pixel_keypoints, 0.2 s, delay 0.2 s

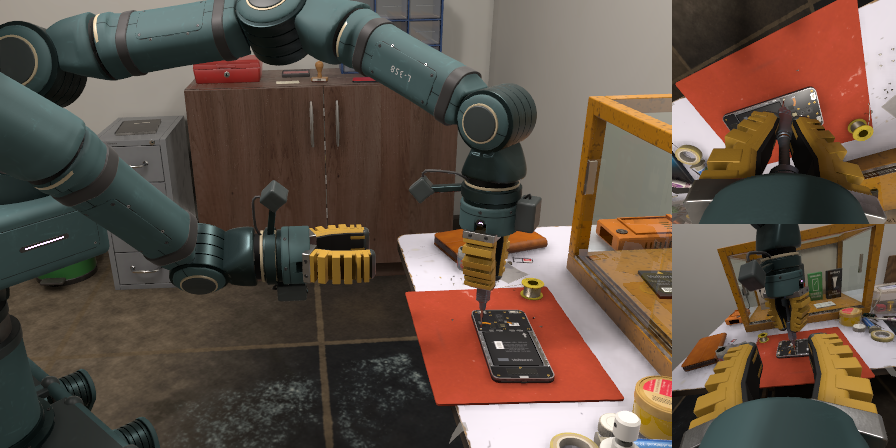R 32 34 765, 100 -4 5, 6 39 -92, 46. L 186 61 778, 2 93 38, 50 -34 79, 9. Camera 447, -2 -92 -38

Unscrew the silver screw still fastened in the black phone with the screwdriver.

R427547500522525497528557503 L654439501650569498644580504
